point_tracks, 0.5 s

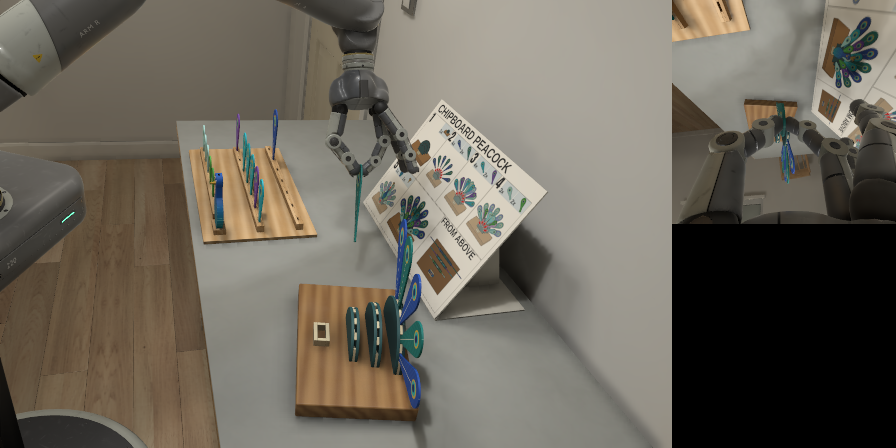R 46 -114 1116, 3 99 12, 99 -4 12, 0, tips 0 -12 175, 30 94 176, 0 9 178, -30 95 176. Base. Camera 694, 11 -84 -53
0: (357.9, 99.8, 1.102)
1: (354.1, 163.8, 1.115)
2: (364.4, 163.5, 1.117)
3: (0.000, -0.012, 0.175)
4: (0.030, 0.094, 0.176)
5: (0.000, 0.009, 0.178)
6: (-0.030, 0.095, 0.176)
base: (0.000, 0.000, 0.000)

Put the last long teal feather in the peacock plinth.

0: (385.4, 123.0, 1.033)
1: (381.9, 190.8, 1.031)
2: (393.1, 190.5, 1.033)
3: (0.000, -0.004, 0.172)
5: (0.000, -0.005, 0.171)
